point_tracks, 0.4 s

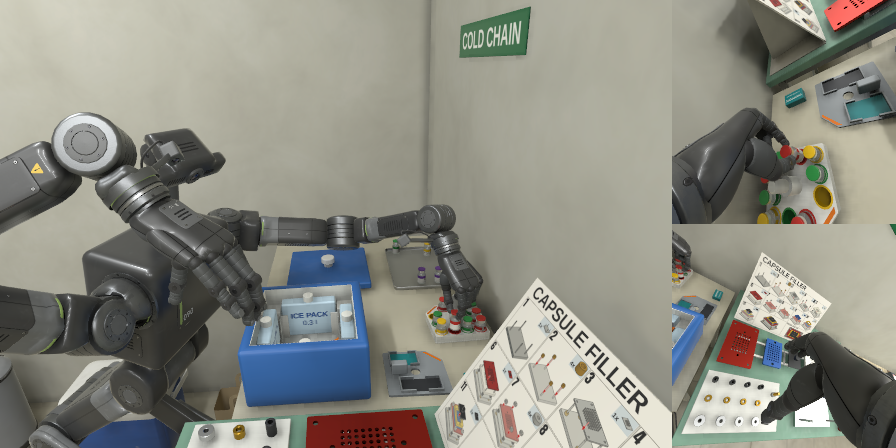R -152 96 518, 6 93 36, 96 5 -27, 96, tips 15 -12 123, 21 106 124, 4 106 125, -13 107 122, -28 104 102. L 277 204 956, 7 93 37, -37 -32 87, 7, tips 16 -31 124, 16 -61 125, 6 -45 63, -10 -43 56, -22 -42 50. Base. Camera 628, -6 -93 -36
0: (197.1, 209.9, 0.475)
1: (175.0, 295.3, 0.534)
2: (256.3, 304.1, 0.503)
3: (0.015, -0.012, 0.123)
4: (0.021, 0.106, 0.124)
5: (0.004, 0.106, 0.125)
6: (-0.013, 0.107, 0.122)
7: (-0.028, 0.104, 0.102)
10: (456.5, 265.0, 0.911)
11: (450.6, 308.0, 0.967)
12: (458.0, 314.0, 0.944)
13: (0.016, -0.031, 0.124)
14: (0.016, -0.061, 0.125)
15: (0.006, -0.045, 0.063)
16: (-0.010, -0.043, 0.056)
17: (-0.022, -0.042, 0.050)
base: (0.000, 0.000, 0.000)

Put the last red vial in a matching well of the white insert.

0: (197.0, 210.0, 0.474)
1: (175.0, 295.3, 0.534)
2: (256.2, 304.2, 0.502)
10: (455.9, 269.5, 0.917)
11: (451.1, 312.8, 0.970)
12: (456.4, 317.2, 0.952)
13: (0.017, -0.043, 0.121)
14: (0.018, -0.049, 0.122)
16: (-0.010, -0.044, 0.055)
17: (-0.021, -0.041, 0.051)
